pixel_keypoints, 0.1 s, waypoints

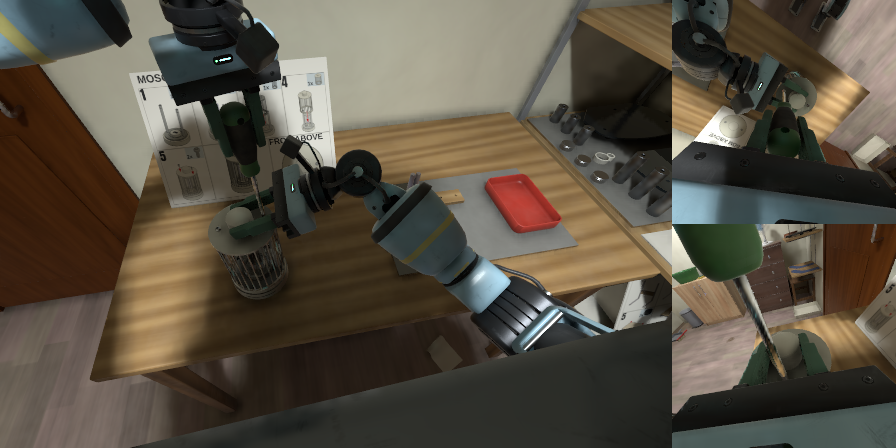R -158 -6 501, -93 33 13, -19 -77 61, 40. L -119 -106 386, 0 62 78, -87 38 -30, 32. Base. Head -12 52. Camera 1337, 0 -61 -79

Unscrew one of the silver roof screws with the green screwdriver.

R470454497403500524403486476 L379217501399373522414373482 B500500500
